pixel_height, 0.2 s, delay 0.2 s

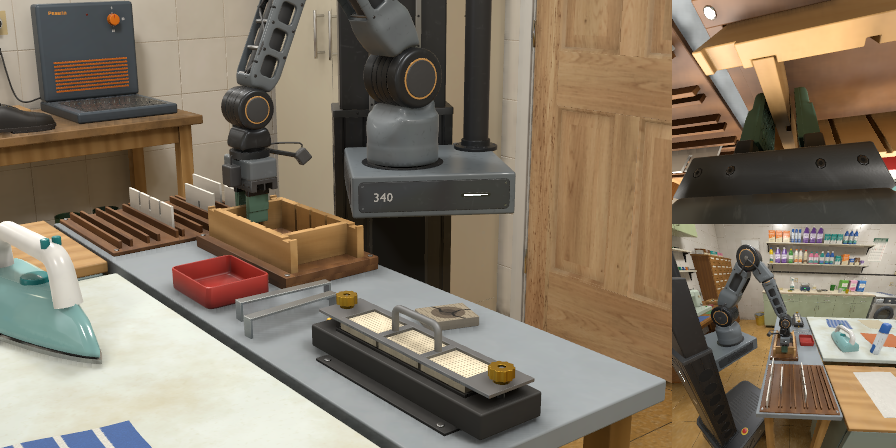R -156 412 1550, 0 100 0, 57 0 -82, 23. Base. Camera 460, -1 27 96, 100 2 0

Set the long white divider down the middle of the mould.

R250192087500510500500 B500500500
